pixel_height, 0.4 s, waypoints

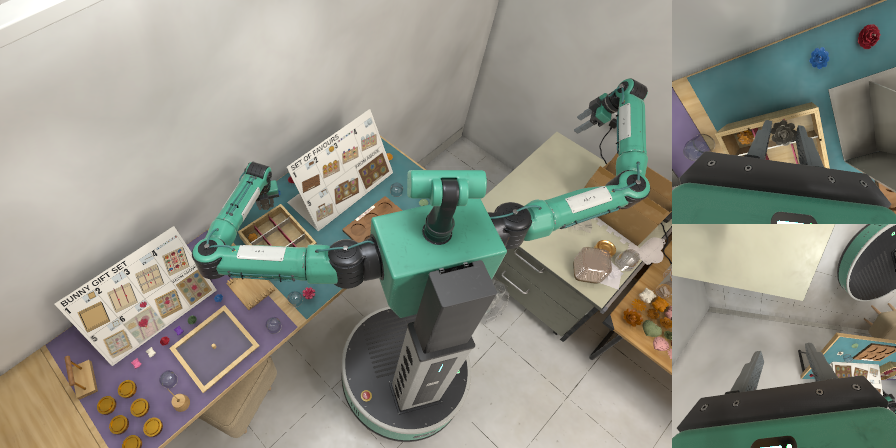R 873 1348 1290, -42 89 18, -40 0 -92, 62. L -303 1524 1063, -3 100 7, 97 1 24, 36. Base. Camera 1630, -2 84 54, 100 2 0

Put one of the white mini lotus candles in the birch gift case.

R579122281 L289222092493533498465 B500500500
